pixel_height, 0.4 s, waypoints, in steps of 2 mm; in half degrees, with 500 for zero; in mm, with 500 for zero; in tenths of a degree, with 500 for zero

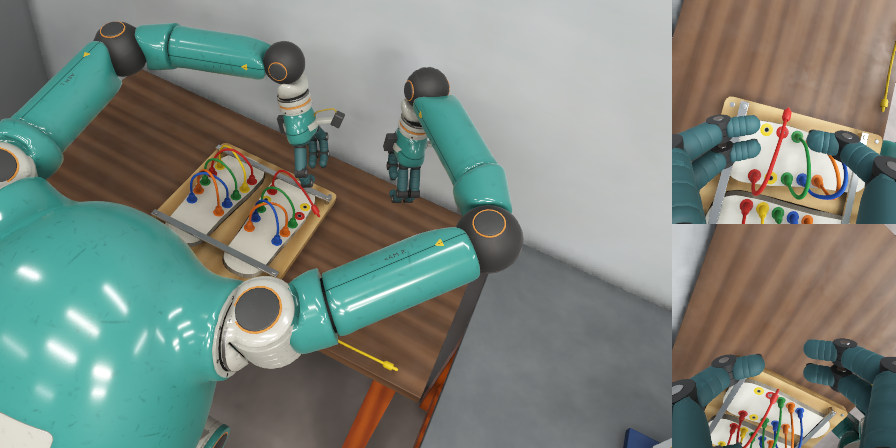R 243 817 791, 0 100 -2, 15 -2 -99, 32, tips 0 -25 129, 12 24 131, -12 24 131. L 86 828 812, 35 91 -21, -25 -13 -96, 38, tips 0 28 130, 12 -27 131, -12 -27 131. Base. Camera 1752, 12 76 64, 99 -15 0

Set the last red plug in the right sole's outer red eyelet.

R394187467500500500501t500500500i500500500m500500500 L316200435500503504492t500495498i500504498m500505498 B500500500
